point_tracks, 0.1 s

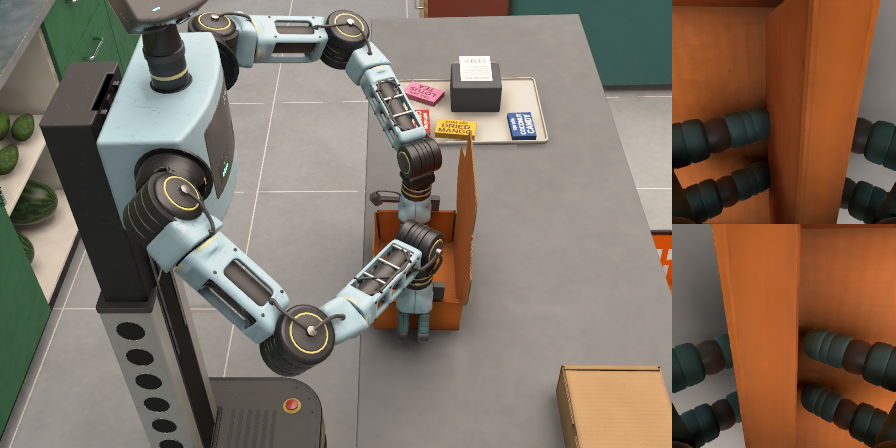R 143 198 1547, 0 75 66, 7 -66 75, 19, tips 19 -18 109, 19 17 109, -19 17 109, -19 -18 109. L 158 35 1714, -1 73 68, 6 -68 73, 14, tips 19 17 107, 19 -13 105, -19 -14 107, -19 16 107. Base. Camera 2070, -5 -73 -68
0: (414.3, 283.2, 1.467)
1: (410.4, 335.3, 1.532)
2: (410.4, 319.7, 1.561)
3: (0.019, -0.018, 0.109)
4: (0.019, 0.017, 0.109)
5: (-0.019, 0.017, 0.109)
6: (-0.019, -0.018, 0.109)
10: (414.4, 196.6, 1.632)
11: (410.0, 234.1, 1.726)
12: (410.1, 245.2, 1.701)
13: (0.019, 0.017, 0.107)
14: (0.019, -0.013, 0.105)
15: (-0.019, -0.014, 0.107)
16: (-0.019, 0.016, 0.107)
base: (0.000, 0.000, 0.000)

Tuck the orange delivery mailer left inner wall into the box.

0: (414.7, 285.9, 1.476)
1: (409.6, 338.5, 1.538)
2: (409.6, 323.2, 1.568)
4: (0.019, 0.017, 0.108)
5: (-0.019, 0.018, 0.109)
10: (415.0, 193.8, 1.638)
11: (410.0, 236.3, 1.721)
12: (410.1, 242.4, 1.706)
13: (0.019, 0.012, 0.104)
14: (0.019, -0.006, 0.100)
15: (-0.019, -0.008, 0.102)
16: (-0.019, 0.007, 0.101)
